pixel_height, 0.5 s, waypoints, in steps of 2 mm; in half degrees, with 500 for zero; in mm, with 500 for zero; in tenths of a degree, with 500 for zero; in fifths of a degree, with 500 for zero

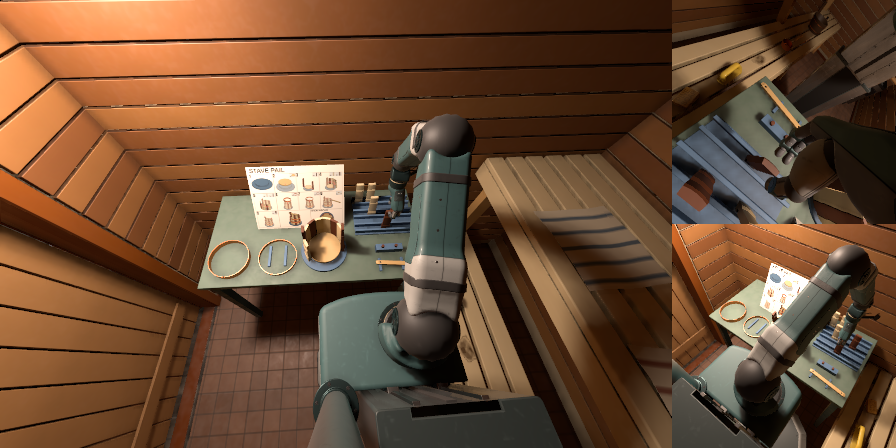R 235 768 563, -8 93 36, 5 37 -93, 30, tips 15 24 124, 24 69 125, 7 69 125. Base. Head -4 58. Camera 1744, 0 85 53, 100 0 0

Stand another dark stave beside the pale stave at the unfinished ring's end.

R389212469500501500501t500500500i500499500m500499500
